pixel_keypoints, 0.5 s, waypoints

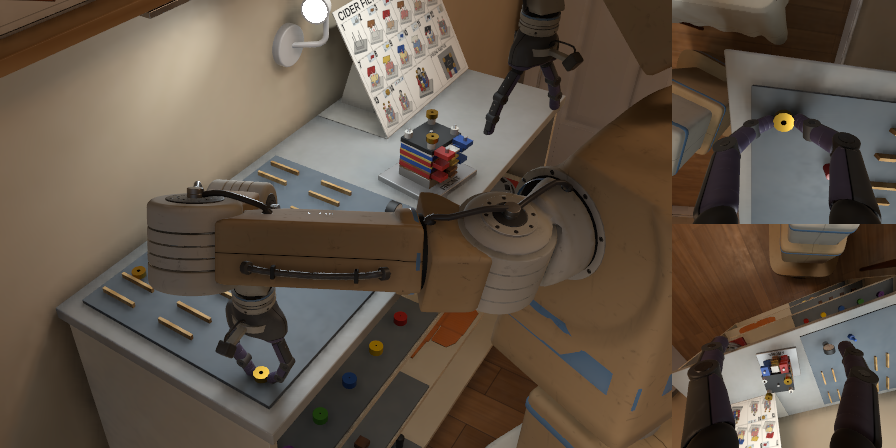R 310 -182 1207, 0 79 62, -84 34 -42, 126, tips 0 -74 146, 0 74 147. L -112 221 1089, 0 78 62, -91 -26 32, 19, tips 0 18 145, 0 -18 146. Base. Camera 871, 0 -78 -62

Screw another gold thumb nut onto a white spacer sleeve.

R696234500716317500652353500 L420624491418706489431713493t500491497i500513495
